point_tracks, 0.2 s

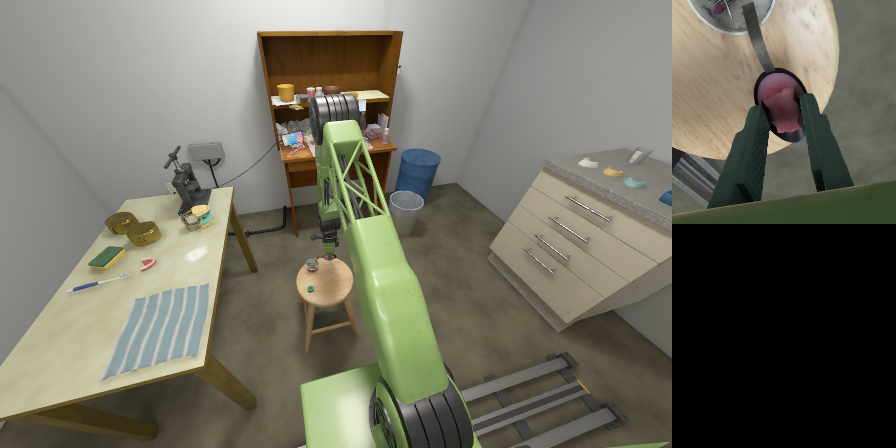R -31 170 1152, 0 74 67, -3 -67 74, 28. Camera 1419, 0 -74 -67
0: (328.5, 239.9, 1.071)
1: (329.0, 259.7, 1.134)
2: (328.9, 252.4, 1.170)

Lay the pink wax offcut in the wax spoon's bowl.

0: (328.4, 239.0, 1.067)
1: (329.0, 259.7, 1.127)
2: (328.9, 251.0, 1.169)
